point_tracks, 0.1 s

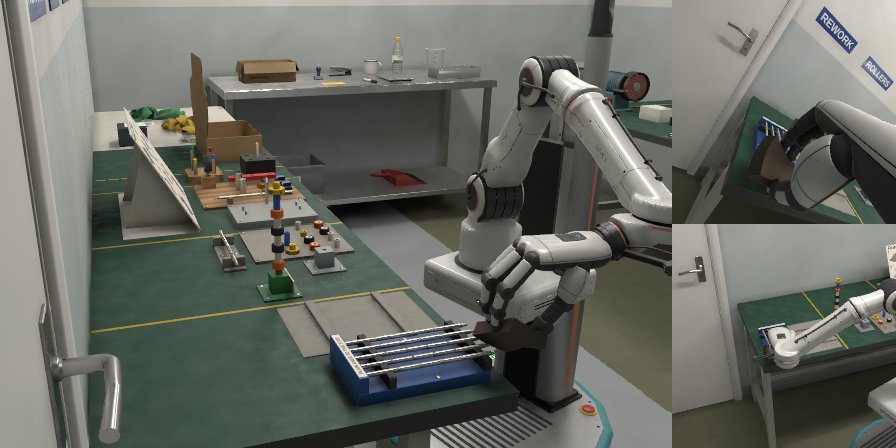R 285 161 1097, -47 86 19, -87 -42 -26, 44, tips 21 32 177, 30 98 178, 5 97 178, -18 90 173, -39 93 155. Base. Camera 600, 0 -94 -33
0: (552.4, 259.7, 1.073)
1: (528.2, 330.8, 1.105)
2: (496.2, 315.5, 1.088)
3: (0.021, 0.032, 0.177)
4: (0.030, 0.098, 0.178)
5: (0.005, 0.097, 0.178)
6: (-0.018, 0.090, 0.173)
7: (-0.039, 0.093, 0.155)
base: (0.000, 0.000, 0.000)

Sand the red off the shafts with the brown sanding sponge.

0: (551.5, 256.1, 1.075)
1: (523.7, 325.3, 1.104)
2: (499.2, 313.6, 1.092)
3: (0.021, 0.038, 0.176)
4: (0.030, 0.095, 0.178)
5: (0.006, 0.095, 0.177)
6: (-0.018, 0.091, 0.173)
7: (-0.039, 0.094, 0.155)
